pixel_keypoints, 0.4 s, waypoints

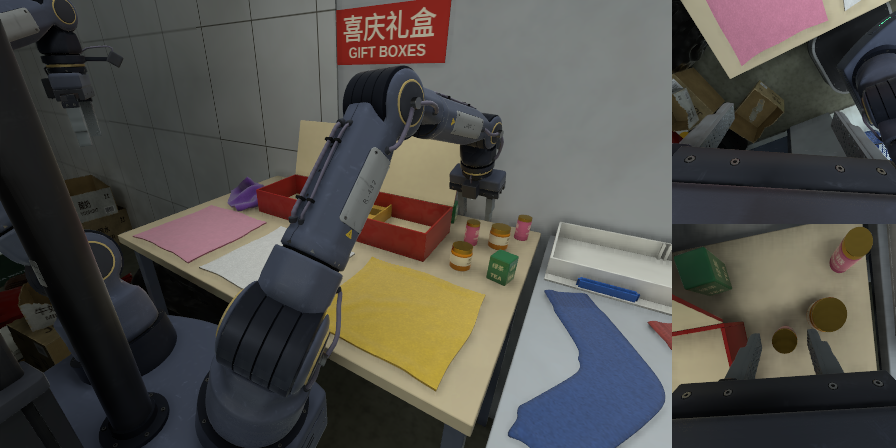R 344 -29 830, 24 73 64, 76 27 -59, 51. L -525 -190 718, 3 90 43, 42 38 -82, 110. Base. Camera 433, -3 -90 -44

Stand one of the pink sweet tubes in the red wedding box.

R636445523 L234274500 B500500500
